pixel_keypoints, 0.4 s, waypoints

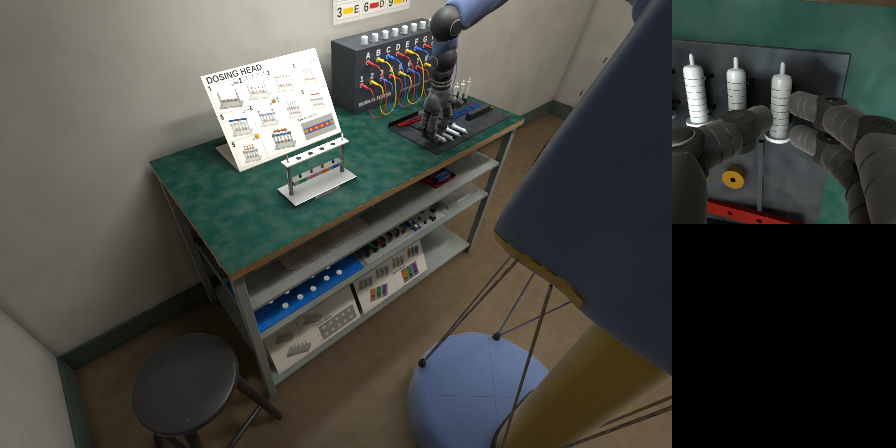R 351 -316 1258, 12 66 74, -77 53 -35, 12, tips 0 -20 176, 15 12 178, -15 16 178. Base. Camera 1474, -1 -73 -68

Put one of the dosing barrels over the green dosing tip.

R586293413576343421573346420t500509497i500493497m500493498
